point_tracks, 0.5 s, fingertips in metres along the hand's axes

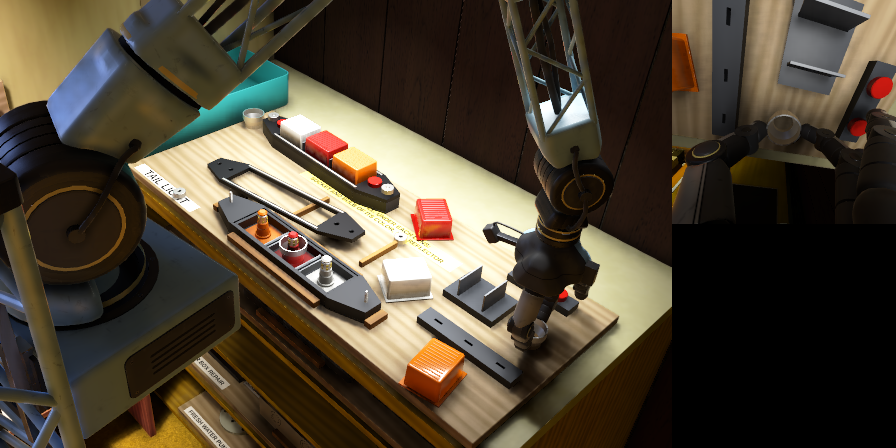R 300 152 1108, -1 78 62, 60 -49 63, 42, tips 0 -34 176, 30 111 168, 0 31 178, -30 110 168. Base. Camera 827, 4 -80 -60
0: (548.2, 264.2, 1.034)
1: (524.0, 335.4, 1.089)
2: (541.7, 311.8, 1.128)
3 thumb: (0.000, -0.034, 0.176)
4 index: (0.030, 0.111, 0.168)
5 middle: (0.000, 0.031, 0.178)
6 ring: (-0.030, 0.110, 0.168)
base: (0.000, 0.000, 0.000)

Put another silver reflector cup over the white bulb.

0: (533.8, 241.1, 1.021)
1: (510.7, 310.5, 1.083)
2: (528.9, 295.3, 1.108)
3 thumb: (0.000, -0.025, 0.174)
4 index: (0.030, 0.099, 0.175)
5 middle: (0.000, 0.018, 0.174)
6 ring: (-0.030, 0.095, 0.176)
